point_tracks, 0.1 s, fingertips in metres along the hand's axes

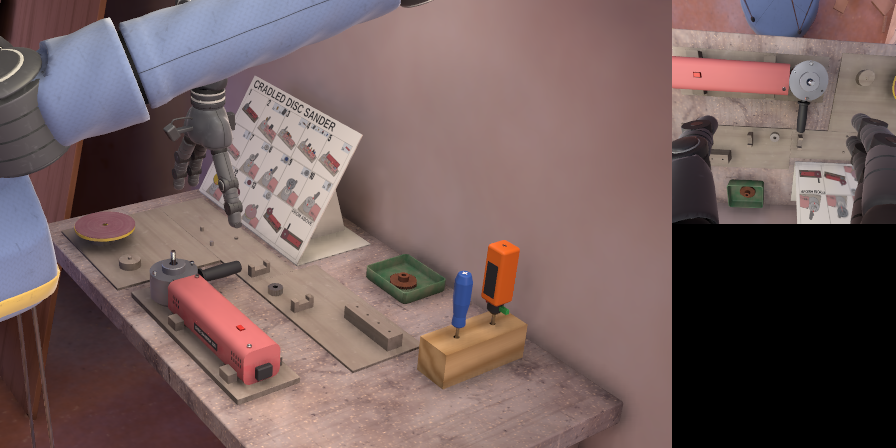R -228 -50 1851, -4 89 46, -57 -40 72, 152, tips 0 -92 177, 15 91 178, -15 91 178. Base. Camera 1026, 5 -89 -45
0: (207.6, 133.9, 1.796)
1: (232.4, 214.2, 1.789)
2: (186.0, 178.0, 1.913)
3 thumb: (0.000, -0.092, 0.177)
4 index: (0.015, 0.091, 0.178)
5 middle: (-0.015, 0.091, 0.178)
base: (0.000, 0.000, 0.000)

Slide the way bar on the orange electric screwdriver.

0: (242.1, 127.3, 1.776)
1: (267.3, 208.5, 1.768)
2: (218.1, 172.8, 1.892)
3 thumb: (0.000, -0.092, 0.176)
5 middle: (-0.015, 0.090, 0.178)
